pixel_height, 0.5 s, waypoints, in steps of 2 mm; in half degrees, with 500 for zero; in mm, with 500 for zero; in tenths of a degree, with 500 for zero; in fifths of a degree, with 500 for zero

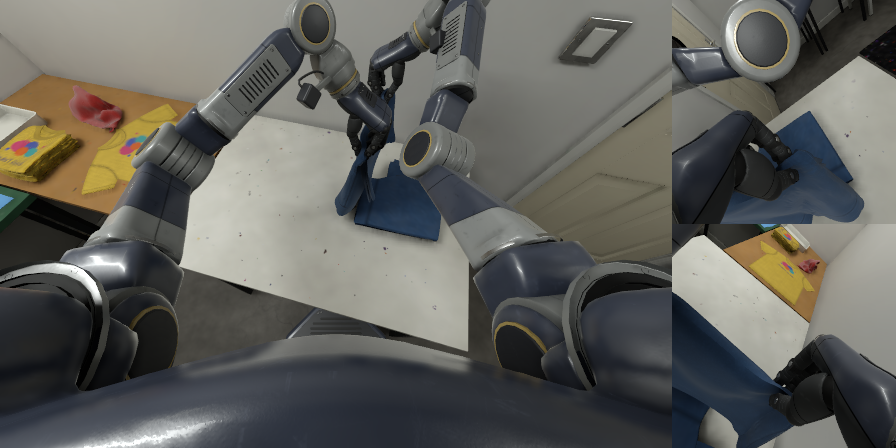R 116 372 557, 0 100 0, -97 0 26, 3, tips 16 32 125, 21 51 126, 2 50 126, -13 48 122, -28 49 110. L 65 371 366, 0 100 0, -97 0 25, 2, tips 16 -33 125, 21 -51 126, 8 -49 126, -13 -48 122, -28 -49 109. Base. Head 0 63. Camera 1474, 0 89 45, 100 0 0

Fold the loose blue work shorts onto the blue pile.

R380096551500500500497t503535485i497480491m502491494r500500500l500500500 L364151551500500500499t503465485i498520491m497511494r500501500l500499500 B500500500
